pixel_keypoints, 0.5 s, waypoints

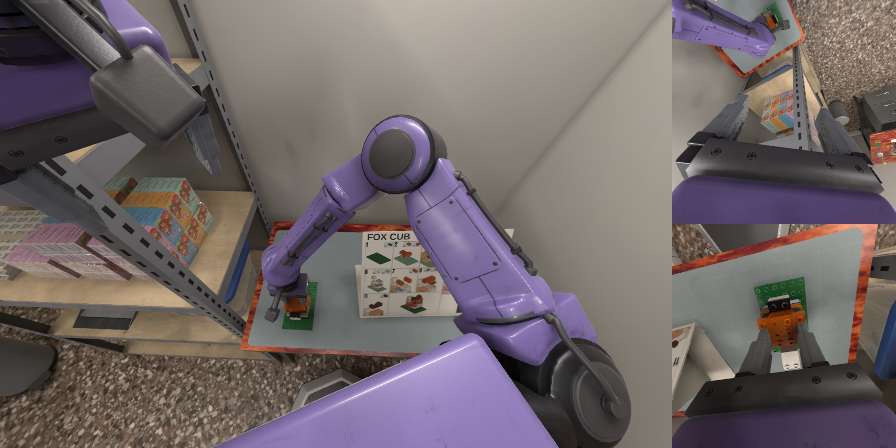R -120 218 653, 1 63 78, -100 -4 4, 38. L -168 -37 206, -22 45 87, -69 56 -46, 94. Base. Camera 757, 0 -63 -78

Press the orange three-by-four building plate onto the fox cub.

R450582499469610499446608500 L193201512243487506375398505 B500500500
